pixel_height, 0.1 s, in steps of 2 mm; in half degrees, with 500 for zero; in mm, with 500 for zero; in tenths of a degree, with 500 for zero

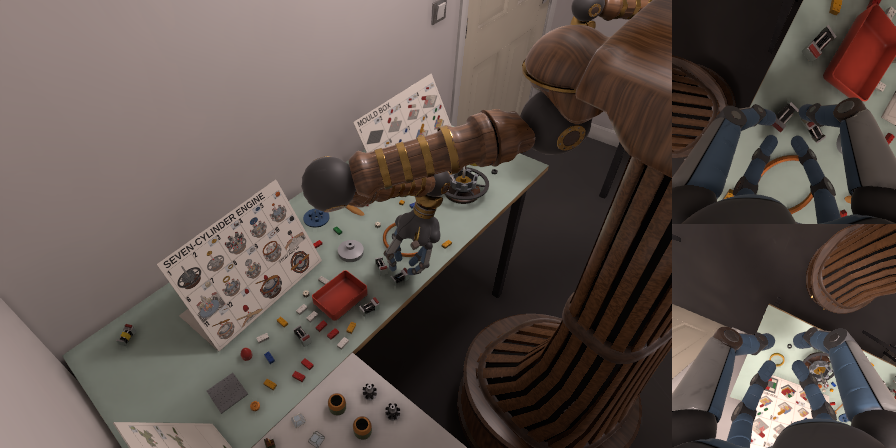R 650 849 1390, 0 100 0, -90 0 -44, 43, tips 0 -32 179, 32 0 179, 0 31 179, -32 0 179. L 110 1097 949, -28 95 -16, -82 -32 -47, 51, tips 0 42 179, 30 0 179, 0 -28 179, -30 -1 179. Base. Camera 1965, -6 70 72, 100 9 0

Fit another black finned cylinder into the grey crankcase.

R563096558500500500499t500499500i500500500m500500500r500500500 L404262433500500500499t500500500i500500500m500500500r500500500 B500500500
